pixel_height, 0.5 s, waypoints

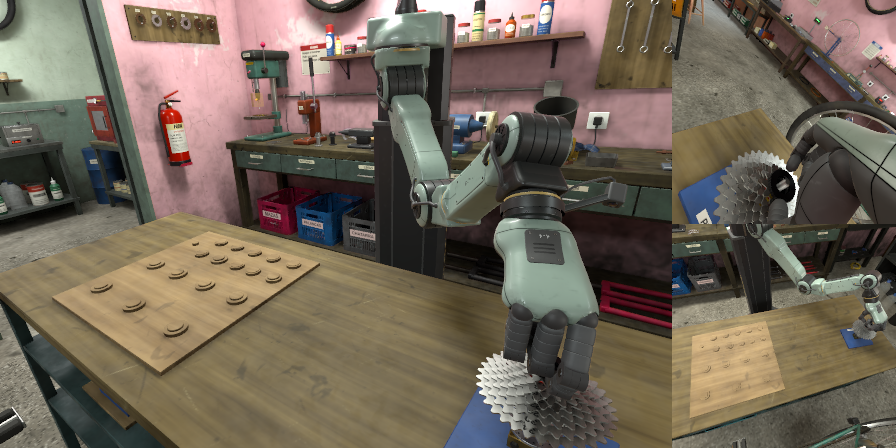R 216 312 320, -2 100 -2, -26 -2 -97, 24, tips 23 26 129, 22 87 130, 8 52 86, -13 49 77. Base. Camera 450, -2 37 93, 100 5 0

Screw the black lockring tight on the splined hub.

R544369138500409499501t499500500i500500500m500500503r500500502 B500500500
